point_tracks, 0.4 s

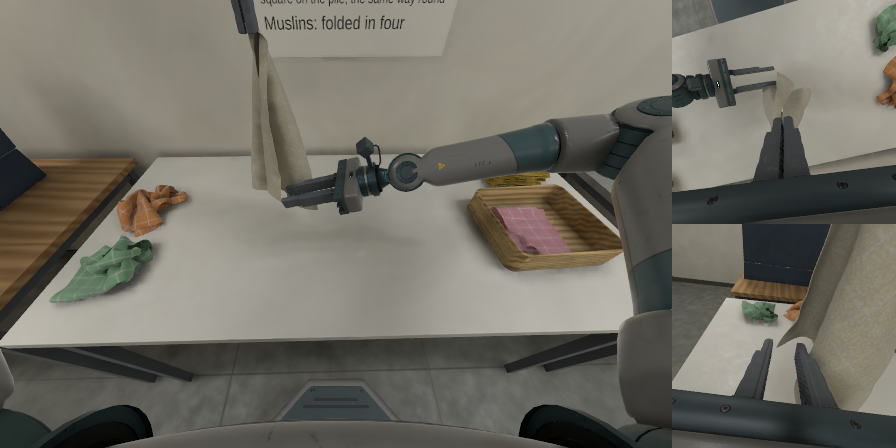R -105 -64 530, -95 14 29, 9 -75 65, 31. L -133 -302 345, 0 66 75, -100 -6 5, 2. Base. Head 0 49. Camera 575, 0 -66 -75
0: (339.0, 185.3, 0.495)
1: (287.0, 202.8, 0.514)
2: (291.9, 187.9, 0.547)
10: (214.5, -121.1, 0.255)
11: (239.0, 21.5, 0.346)
12: (253.2, 21.6, 0.345)
base: (0.000, 0.000, 0.000)
head: (-0.001, 0.850)

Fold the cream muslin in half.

0: (334.4, 186.8, 0.496)
1: (282.7, 204.2, 0.515)
2: (287.8, 189.2, 0.548)
10: (214.3, -121.2, 0.255)
11: (239.5, 21.4, 0.346)
12: (252.5, 21.6, 0.345)
head: (-0.001, 0.848)
